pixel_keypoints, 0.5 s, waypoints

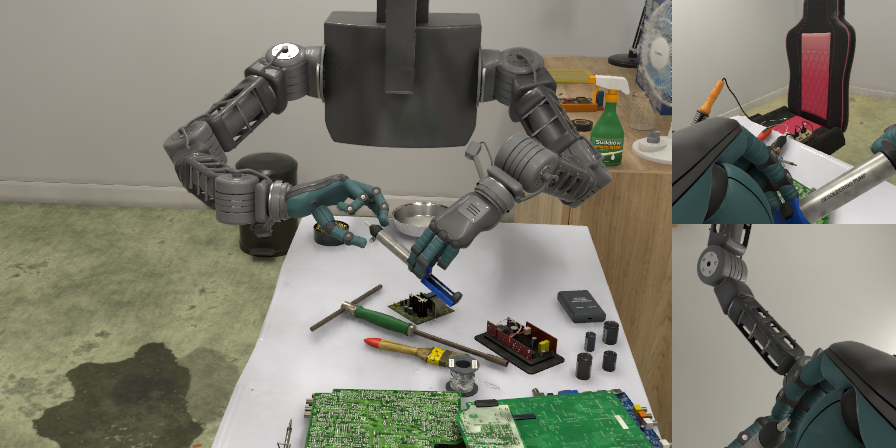R 54 8 1450, 73 60 -34, 68 -70 22, 35, tips 15 22 124, 24 72 125, 6 73 125, -10 40 66. L 136 64 1414, -44 76 48, 56 -19 81, 19, tips 14 -30 124, 23 -64 124, 6 -64 124, -10 -43 55. Camera 820, 0 -92 -39

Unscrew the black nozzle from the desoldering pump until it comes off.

R479440500523523503543488497t500501500i500498500m500497501r500500501 L625471500590557495582562504t505463483i497519493m499520490r500500500
